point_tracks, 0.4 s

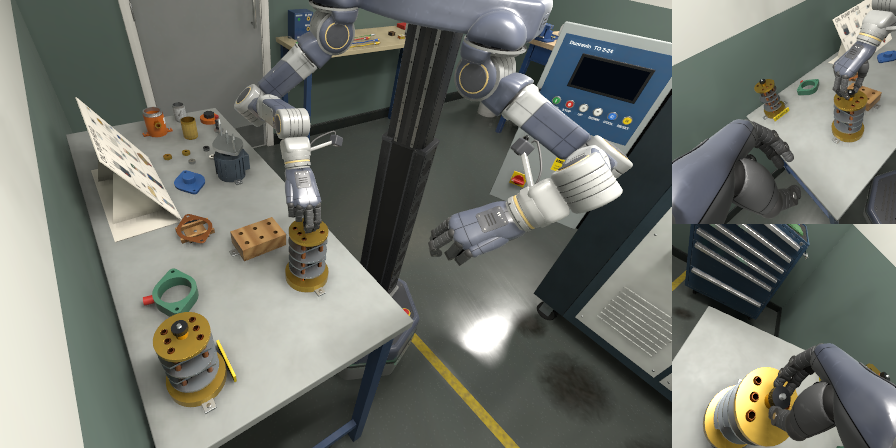R -67 -4 899, -8 74 66, 30 65 -70, 19, tips 15 30 124, 24 64 125, 5 63 125, -10 41 58, -21 41 53. L 209 40 680, -16 48 86, 97 -10 23, 28, tips 15 -25 125, 24 -68 126, 6 -69 126, -10 -40 66, -22 -39 60. Base. Camera 1613, 8 -75 -66
0: (309.1, 181.3, 0.820)
1: (305.7, 216.4, 0.913)
2: (309.7, 226.7, 0.886)
3: (0.015, 0.030, 0.124)
4: (0.024, 0.064, 0.125)
5: (0.005, 0.063, 0.125)
6: (-0.010, 0.041, 0.058)
7: (-0.021, 0.041, 0.053)
10: (480.2, 211.9, 0.577)
11: (459.4, 243.3, 0.686)
12: (436.1, 246.3, 0.674)
13: (0.015, -0.025, 0.125)
14: (0.024, -0.068, 0.126)
15: (0.006, -0.069, 0.126)
16: (-0.010, -0.040, 0.066)
17: (-0.022, -0.039, 0.060)
base: (0.000, 0.000, 0.000)

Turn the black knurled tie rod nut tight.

0: (309.4, 181.7, 0.819)
1: (310.5, 219.1, 0.907)
2: (305.2, 224.5, 0.891)
3: (0.018, 0.046, 0.119)
4: (0.023, 0.056, 0.123)
5: (0.005, 0.055, 0.122)
6: (-0.010, 0.042, 0.057)
7: (-0.021, 0.041, 0.051)
10: (480.3, 212.1, 0.576)
11: (459.6, 243.4, 0.686)
12: (436.2, 246.5, 0.674)
14: (0.024, -0.069, 0.126)
17: (-0.021, -0.039, 0.060)
